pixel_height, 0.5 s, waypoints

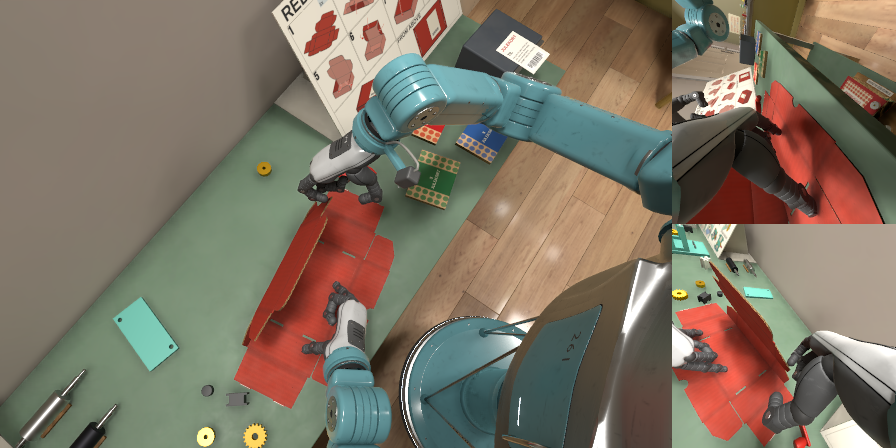R 13 637 248, 17 95 -27, -98 19 9, 30, tips 16 16 107, 16 79 107, 6 44 74. L -22 759 87, -53 81 26, -43 1 -91, 72, tips 15 13 123, 15 -105 124, 6 -44 74. Base. Camera 770, 0 95 32, 100 0 0

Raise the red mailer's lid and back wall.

R363226086499470498499t500500500i500499500m500499500 L322318000497500499485t509482504i506515504m500500500
